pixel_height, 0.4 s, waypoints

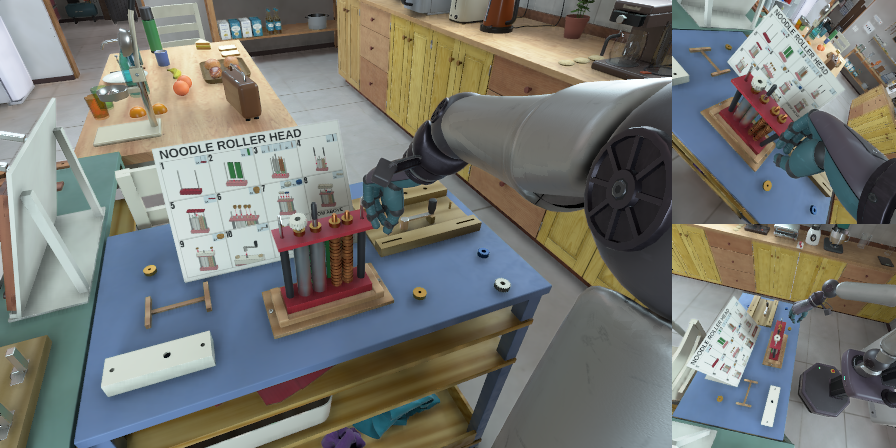R 67 407 522, 0 100 0, -59 0 81, 6, tips 15 36 124, 21 58 125, 4 57 125, -13 58 122, -28 60 109. Base. Camera 645, -2 61 79, 100 3 0

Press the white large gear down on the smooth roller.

R311186297501498501501t500499500i500500500m500500500r500501499l500500500 B500500500
